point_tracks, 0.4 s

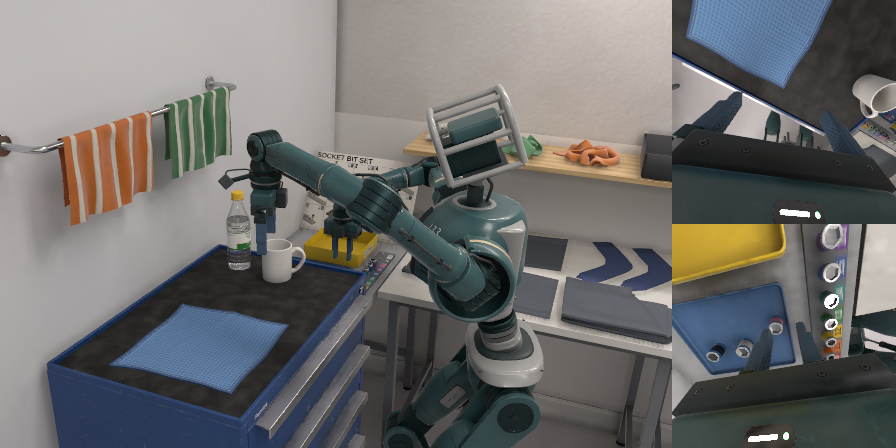R 20 99 2145, -1 93 37, 93 15 -33, 34. L -152 31 1490, -2 93 37, 7 -37 93, 110. Base. Camera 973, 2 -93 -37
0: (342.0, 218.9, 2.100)
1: (333.4, 253.0, 2.153)
2: (349.3, 255.8, 2.136)
10: (264.7, 185.1, 1.445)
11: (270.3, 226.0, 1.550)
12: (260.4, 249.2, 1.430)
base: (0.000, 0.000, 0.000)

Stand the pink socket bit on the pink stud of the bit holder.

0: (336.1, 224.8, 2.106)
1: (327.4, 258.7, 2.159)
2: (343.3, 261.5, 2.141)
10: (264.7, 185.1, 1.445)
11: (270.4, 225.9, 1.550)
12: (260.5, 249.2, 1.430)
